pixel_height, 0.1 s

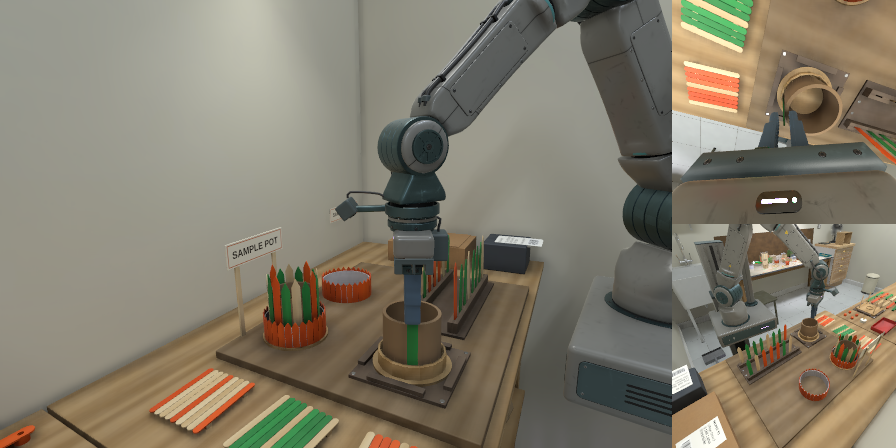R 96 235 496, 0 100 0, 15 0 99, 14. Camera 363, -1 21 98, 100 4 0

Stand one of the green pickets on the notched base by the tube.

R411311127500500500504
